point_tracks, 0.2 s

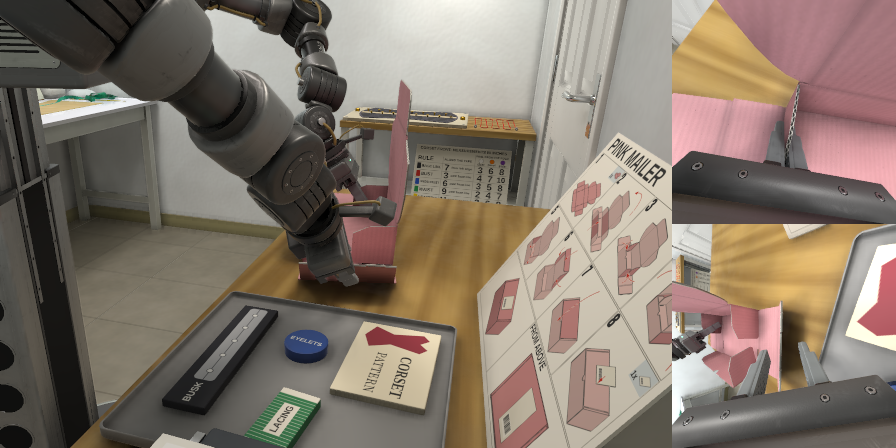R 14 55 738, 29 45 84, 19 84 -52, 40. L 68 -37 1129, 55 80 24, -10 35 -93, 2. Base. Camera 383, 3 -94 -35
0: (317.3, 223.2, 0.637)
1: (340.4, 243.5, 0.754)
2: (349.0, 280.7, 0.723)
10: (336.1, 159.8, 1.100)
11: (366.4, 207.7, 1.118)
12: (366.8, 204.4, 1.139)
base: (0.000, 0.000, 0.000)

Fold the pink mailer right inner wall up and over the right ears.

0: (319.5, 232.8, 0.660)
1: (342.8, 256.3, 0.772)
2: (348.7, 281.8, 0.750)
10: (340.1, 160.5, 1.101)
11: (366.3, 210.3, 1.123)
12: (366.8, 207.3, 1.141)
base: (0.000, 0.000, -0.001)
